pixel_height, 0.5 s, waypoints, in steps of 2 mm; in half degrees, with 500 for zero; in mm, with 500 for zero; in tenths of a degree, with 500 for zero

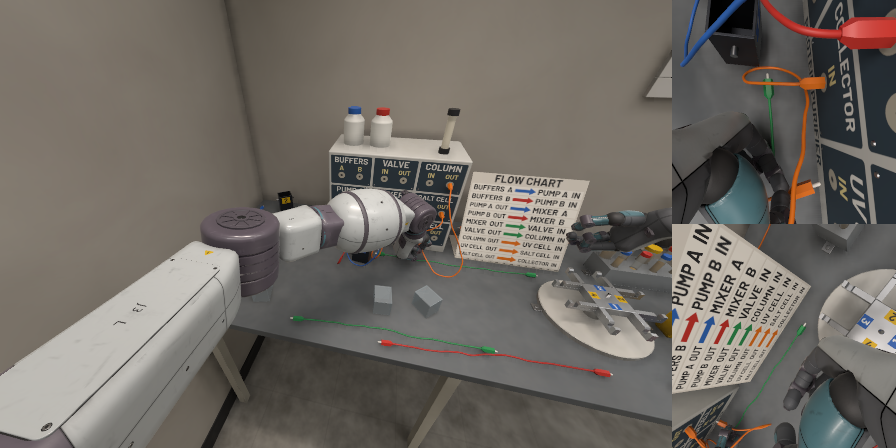R 579 369 486, -91 27 33, 35 91 23, 7, tips 24 39 133, 26 78 136, 8 55 93. L 299 564 643, 75 56 34, 60 -80 1, 0, tips 25 -48 133, 28 -64 136, 9 -55 81. Base. Camera 1412, 0 58 82, 100 0 0

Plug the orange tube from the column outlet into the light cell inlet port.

R569232521500500500499t500499500i500500500m500499500 L420247424t501489494i503512492m500500499 B500500500
